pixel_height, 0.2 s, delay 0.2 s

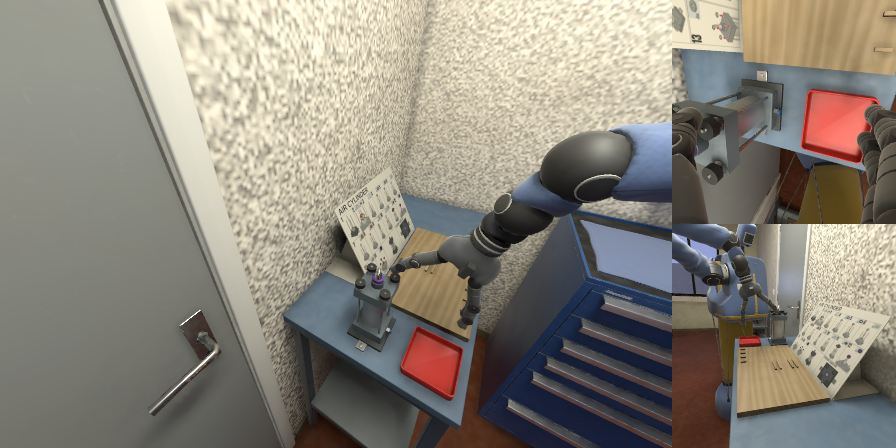R 220 446 382, -29 94 19, 79 35 -50, 152, tips 0 -94 176, 15 91 178, -15 91 178. Base. Camera 618, 0 55 83, 100 0 0

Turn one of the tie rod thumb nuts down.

R440297172500500499500t500504502i500500500m500500500
